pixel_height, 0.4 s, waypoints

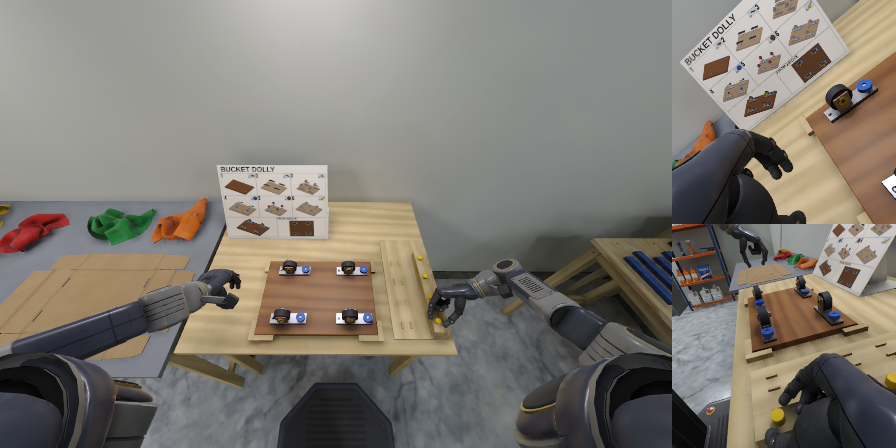R 311 701 231, -36 71 -61, -86 0 51, 16, tips 15 25 124, 15 68 125, 6 44 75, -10 40 66, -21 39 60. L -301 619 270, 0 100 0, 0 0 -100, 42, tips 15 -18 124, 24 -75 125, 6 -76 125, -10 -40 66, -21 -40 59. Base. Head 0 49. Camera 757, 0 75 66, 100 0 0

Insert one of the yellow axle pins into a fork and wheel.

R438318054500500500484t500506500i501492500m500500500r500500500l500500500 L231294138500500500501t500500500i500500500m500500500r500500499l500500500 B500500500 E500500
